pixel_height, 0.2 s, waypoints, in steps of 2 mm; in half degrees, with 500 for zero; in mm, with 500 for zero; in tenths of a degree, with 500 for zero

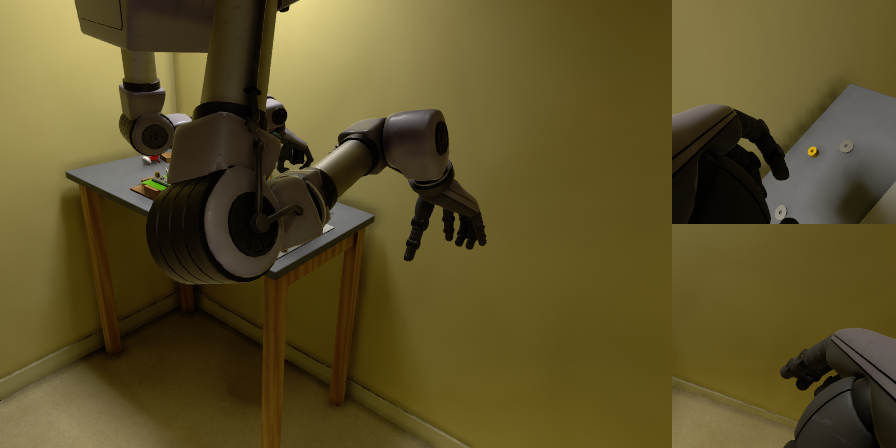R 192 342 673, 0 100 0, 77 0 63, 96, tips 15 -12 123, 26 105 124, 5 106 125, -16 106 122, -40 102 103. L -86 442 1266, 0 100 2, -76 2 -64, 17, tips 16 -24 108, 23 -69 110, 5 -44 75, -11 -40 66, -27 -37 59. Base. Camera 1348, 4 43 90, 100 -8 0

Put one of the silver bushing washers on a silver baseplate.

L299175448500500500499t500500500i500500500m500501499r500501499l500500500 B500500500
